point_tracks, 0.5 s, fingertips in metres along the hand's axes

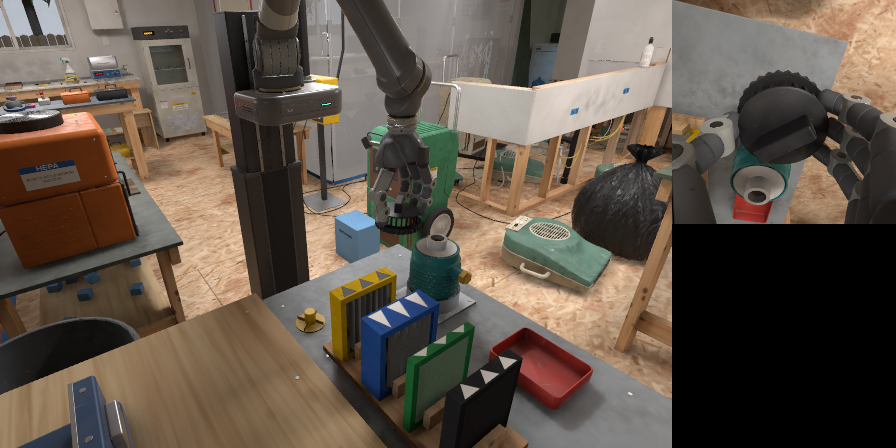R 140 -34 873, 4 89 45, 73 -33 60, 80, tips 0 -53 176, 30 40 178, 0 50 178, -30 42 178. Camera 536, -4 -89 -45
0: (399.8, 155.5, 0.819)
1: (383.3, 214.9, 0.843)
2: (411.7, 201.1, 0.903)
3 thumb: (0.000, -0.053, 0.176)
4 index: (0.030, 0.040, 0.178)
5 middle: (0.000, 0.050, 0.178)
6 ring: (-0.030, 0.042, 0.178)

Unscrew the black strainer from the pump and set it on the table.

0: (394.3, 198.4, 0.875)
1: (374.8, 246.3, 0.926)
2: (410.4, 243.7, 0.931)
3 thumb: (0.000, -0.022, 0.170)
4 index: (0.030, 0.025, 0.175)
5 middle: (0.000, 0.029, 0.175)
6 ring: (-0.030, 0.025, 0.175)
